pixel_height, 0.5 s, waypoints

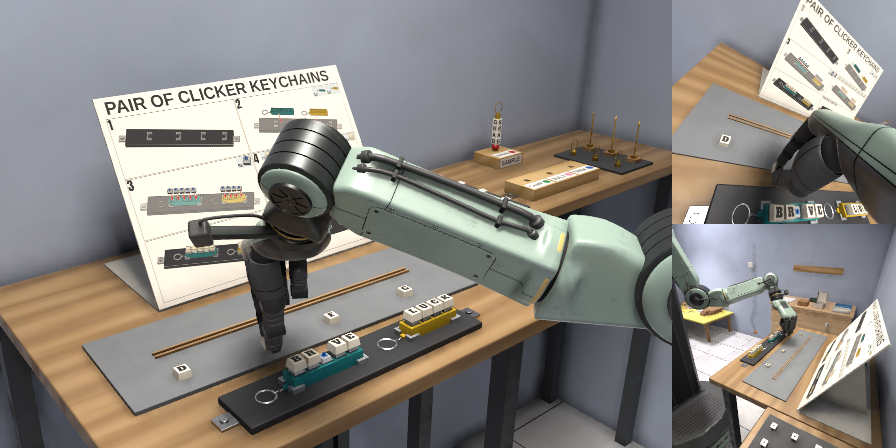R -76 433 741, 0 100 -1, -24 1 97, 1, tips 19 41 149, 22 70 151, 8 53 81, -13 49 72. Base. Camera 486, 0 38 93, 100 0 0

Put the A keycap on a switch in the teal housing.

R322328066497462499499t500506498i501493498m500500500r500500500 B500500500
